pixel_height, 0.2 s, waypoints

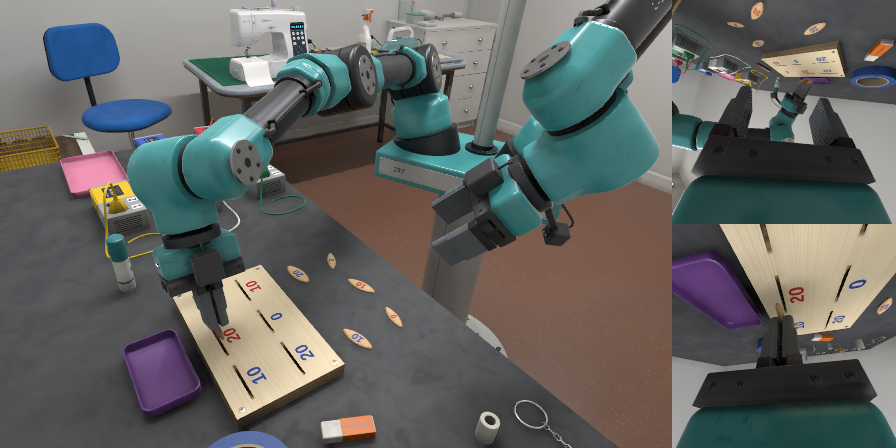R -143 405 419, 22 93 -30, 83 -1 56, 3. L 153 289 464, -68 71 19, -16 12 -98, 72. Camera 474, 2 53 85, 100 -4 0

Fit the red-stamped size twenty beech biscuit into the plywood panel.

R213317063500500500497 L447228185500500500500
